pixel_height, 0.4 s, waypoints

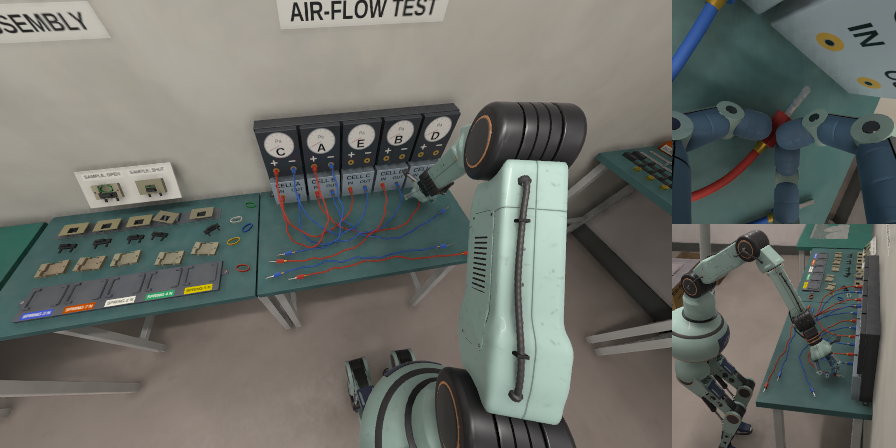R 336 653 625, 18 81 56, 93 -33 17, 5, tips 0 -18 133, 4 1 130, -7 7 133. Base. Head -10 54. Camera 693, 0 81 59, 100 0 0

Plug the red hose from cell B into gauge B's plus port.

R418196018506504503495t500506497i497499498m504492495 B500500500 E499499
